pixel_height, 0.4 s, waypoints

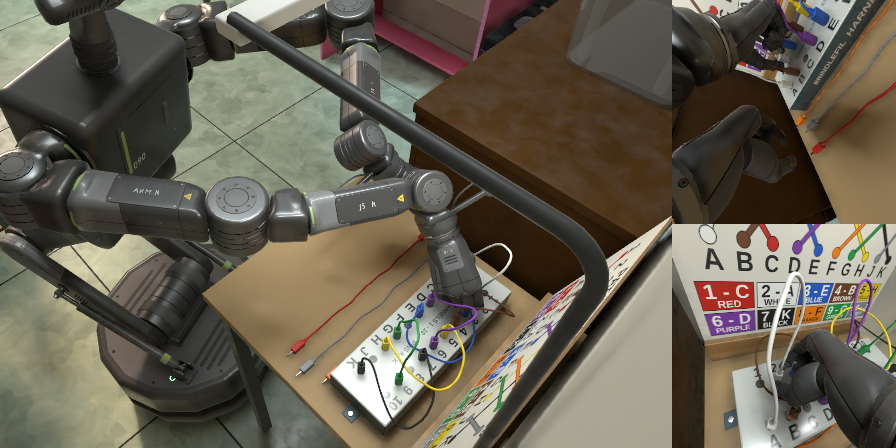R 247 829 491, 39 92 4, 11 0 -99, 9, tips 15 30 124, 15 63 125, 6 44 71, -10 40 63, -22 40 57. L 175 816 667, 34 86 39, -73 -2 68, 8, tips 16 -31 124, 16 -64 125, 6 -44 74, -10 -40 66, -22 -39 60. Base. Camera 900, 0 79 62, 100 0 0

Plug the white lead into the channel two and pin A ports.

R467271124500499500502t501498500i500500501m500500505r500500503l500500502 L423219065526505480501t500500500i500500500m500500500r500500500l500500500 B500500500
